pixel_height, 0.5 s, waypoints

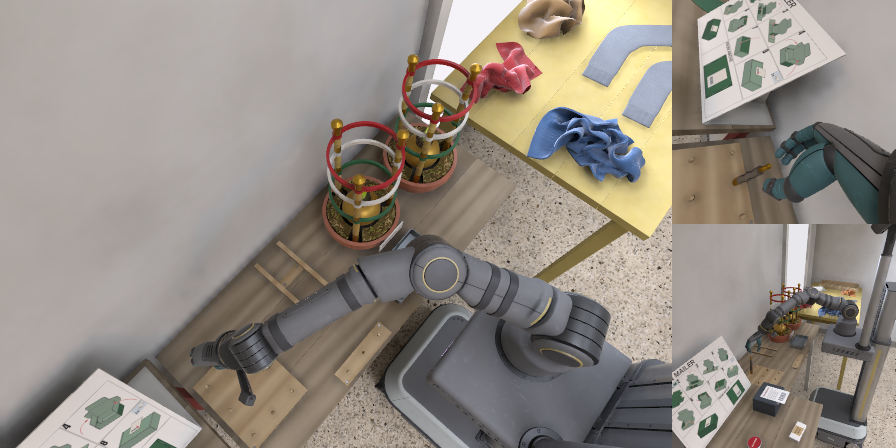R -250 935 98, 0 100 0, -99 0 11, 28, tips 13 19 105, 20 59 105, 5 60 106. Base. Camera 1106, -1 92 39, 100 2 0

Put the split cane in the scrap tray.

R211359149500494499499t500500499i500499500 B500500500
